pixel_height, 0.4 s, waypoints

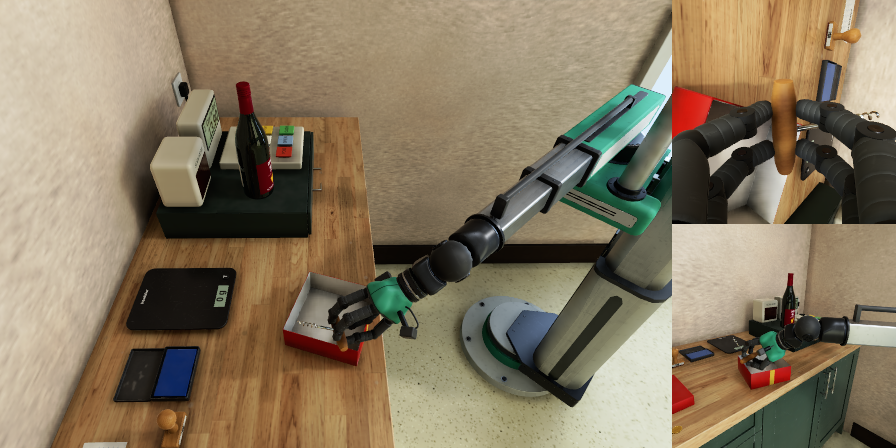R 17 705 426, -78 59 -21, -57 -81 -15, 15, tips 18 -15 145, 18 16 146, -18 15 146, -18 -15 145. Camera 811, 1 70 71, 100 -1 0

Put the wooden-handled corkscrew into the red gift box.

R329297101501475497486t500509496i500488496m500487495r500514495
